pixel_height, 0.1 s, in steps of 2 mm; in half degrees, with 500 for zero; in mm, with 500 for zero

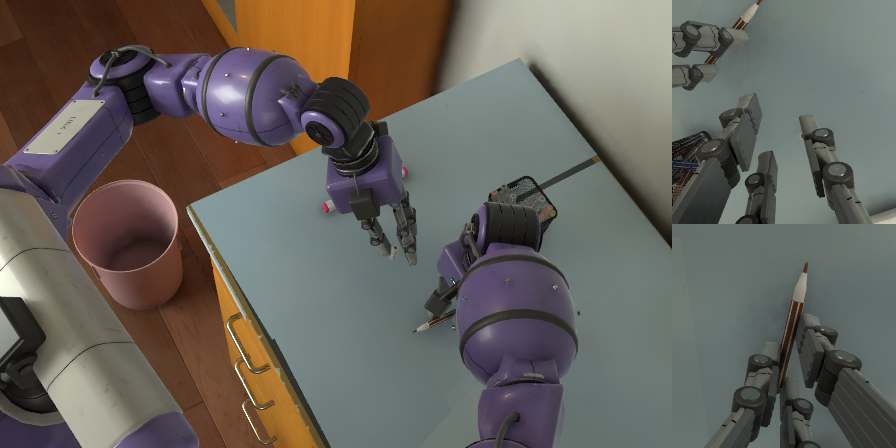R 227 1124 451, -5 100 2, -45 -4 89, 8. L 137 1085 540, 40 88 -26, -92 40 -4, 28. Camera 1949, 4 89 46, 100 -5 0

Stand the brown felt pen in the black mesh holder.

R457306416503509514492 L395239432
